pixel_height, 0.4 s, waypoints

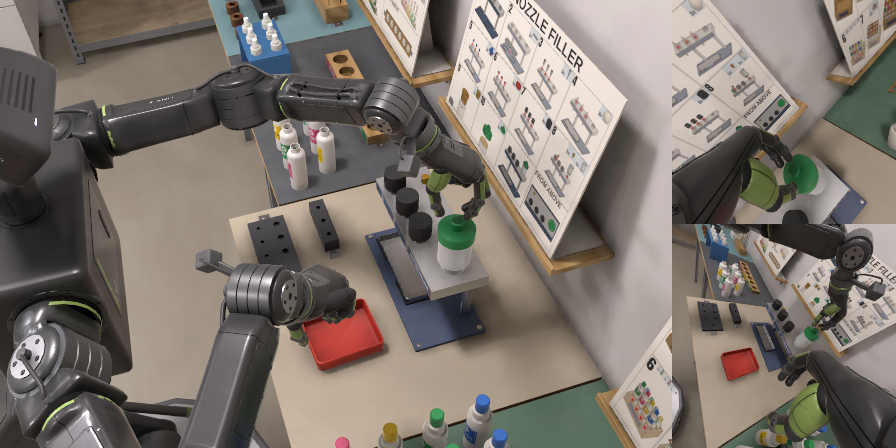R -72 834 575, -1 100 0, 56 1 83, 45, tips 15 17 124, 24 77 125, 7 77 125, -10 40 65, -21 39 59. L 145 842 789, -2 100 -4, -100 -2 -1, 27, tips 15 -25 125, 25 -67 126, 6 -67 125, -10 -42 58, -22 -41 52. Base. Camera 1151, -4 74 67, 100 5 0

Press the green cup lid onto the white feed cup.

R315321316500500500501t499500500i500500500m500501500r500500500l500500500 L405179323500511500501t500499500i499499500m500497500r500500506l500500506 B501500500
